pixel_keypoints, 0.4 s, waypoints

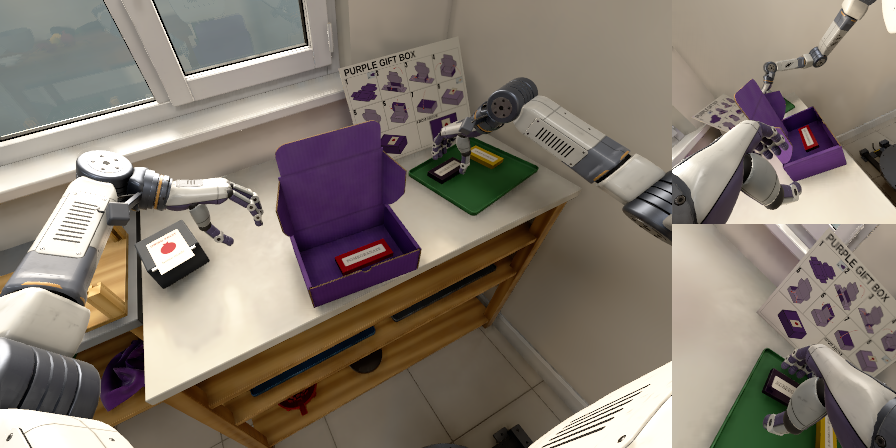R 304 -167 818, 9 69 72, -55 -57 62, 72, tips 15 4 125, 21 90 125, 4 90 126, -13 91 122, -27 93 108. L -178 10 579, 45 66 60, -81 58 -4, 50, tips 16 -14 124, 21 -79 125, 4 -79 125, -12 -80 122, -28 -82 109. Base. Camera 1440, -9 -69 -72

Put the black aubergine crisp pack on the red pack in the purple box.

R619329567625400561598379561t501499500i500501500m500500500r500500500l500500500 L361435500390523499422489500t500500500i500500500m500500500r500500500l500500499 B500500500
